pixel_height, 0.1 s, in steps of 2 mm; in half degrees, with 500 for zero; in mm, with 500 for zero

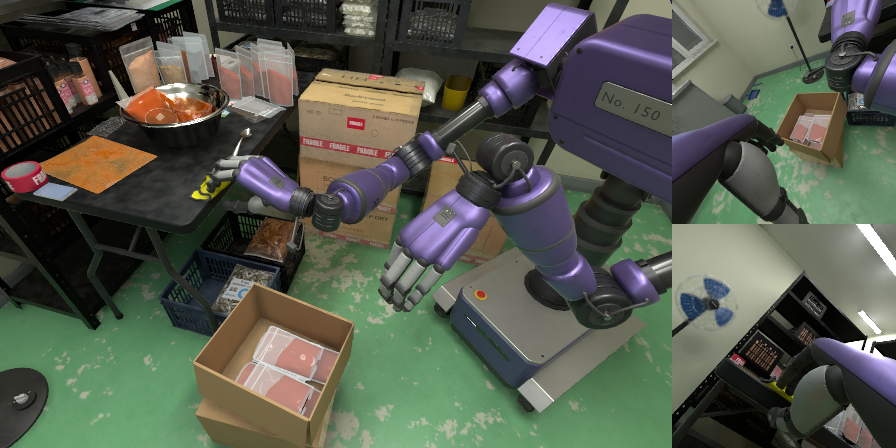R -321 665 837, -79 53 32, -49 -85 20, 42, tips 27 48 218, 37 117 219, 7 116 220, -22 117 213, -48 121 191. L 230 676 565, 10 99 6, 86 -12 50, 168, tips 26 19 216, 37 -182 218, 7 -183 219, -22 -184 213, -49 -181 180. Camera 1402, 2 68 74, 100 -3 0

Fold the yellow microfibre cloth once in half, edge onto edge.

R221194369500500500492t500506500i500495500m500494500r500495500l500495500 L418271363
